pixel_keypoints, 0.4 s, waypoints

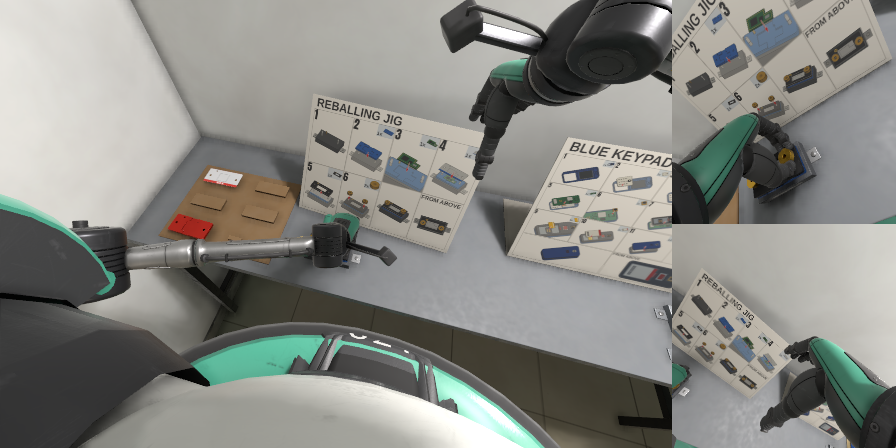R 203 -118 397, 0 53 85, 25 -82 51, 96, tips 15 -12 123, 21 106 124, 4 106 125, -13 107 122, -28 104 102. L 26 53 680, 0 52 85, -26 82 -50, 16, tips 15 -31 124, 24 -61 125, 6 -64 125, -10 -43 56, -22 -42 51. Base. Camera 665, 0 -53 -85

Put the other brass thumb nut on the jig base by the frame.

R691240501 L512493506508538511511526500t501485495i499504499m499508497r500500500l500500500
